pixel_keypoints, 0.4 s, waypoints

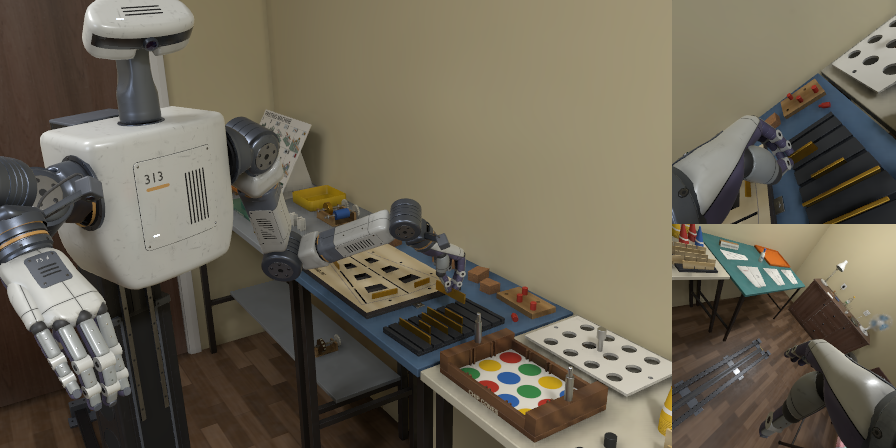R -270 158 730, 5 94 34, 76 19 -62, 96, tips 15 -12 123, 21 106 124, 4 106 125, -13 107 122, -28 104 102. L 266 146 1565, 10 92 37, -84 28 -46, 0, tips 15 -42 123, 24 -53 125, 6 -53 125, -9 -40 59, -21 -39 53. Base. Camera 751, -5 -94 -34

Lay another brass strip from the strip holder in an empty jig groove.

R231563501224690501281741501 L576496555575564555582561555t508454466i493526485m498526482r499499498l500499499 B500500500
